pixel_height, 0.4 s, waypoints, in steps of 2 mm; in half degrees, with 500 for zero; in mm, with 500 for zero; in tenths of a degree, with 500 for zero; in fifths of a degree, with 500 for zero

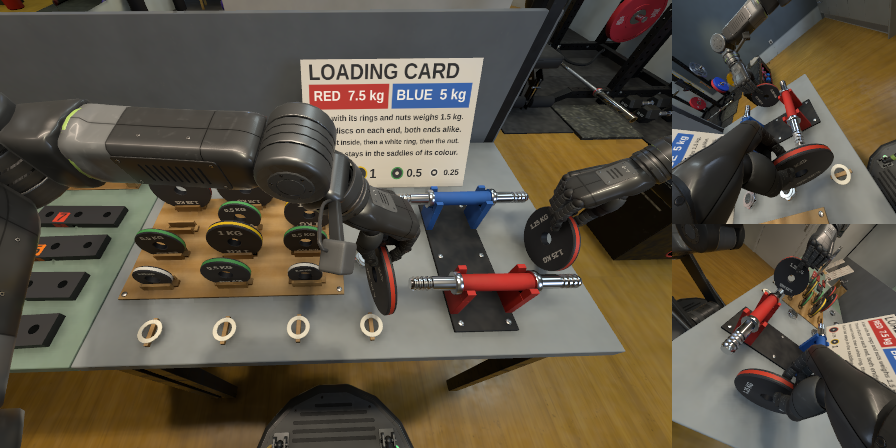R 437 415 320, 0 100 0, -100 0 0, 0, tips 15 36 124, 17 58 125, 6 44 69, -10 40 62, -21 40 56. L 69 356 212, 0 100 -1, -98 0 -19, 1, tips 15 -36 124, 16 -58 125, 7 -46 63, -10 -43 56, -22 -42 51. Base. Head -2 47. Camera 1323, 0 79 62, 100 0 0

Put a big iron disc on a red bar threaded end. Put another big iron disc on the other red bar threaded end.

R583222469500500500499t503529487i504472486m500500496r500501495l500501497 L394260481501509500499t504471487i506528486m500501500r500501500l501500500 B500500500
